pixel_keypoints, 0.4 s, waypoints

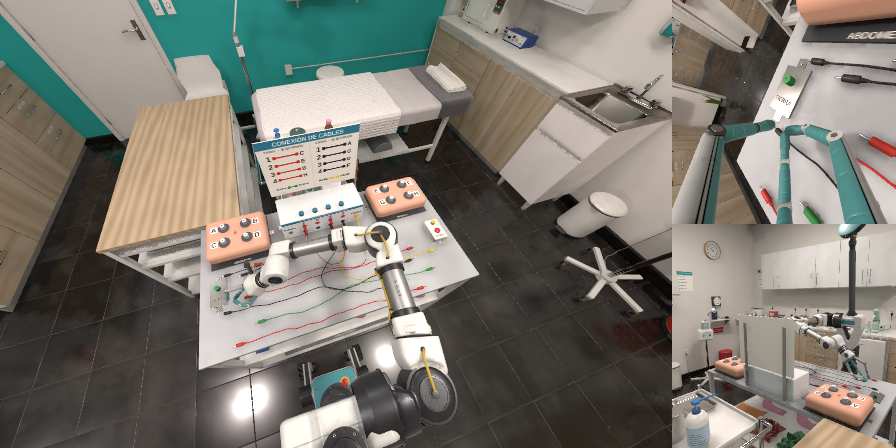R -403 297 887, -71 49 50, 68 29 68, 11, tips 0 -22 199, 4 5 200, -5 5 200. Base. Camera 968, 0 -55 -84

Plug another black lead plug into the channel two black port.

R415595498393611494404612503t500505500i511503500m490504500 B500500500
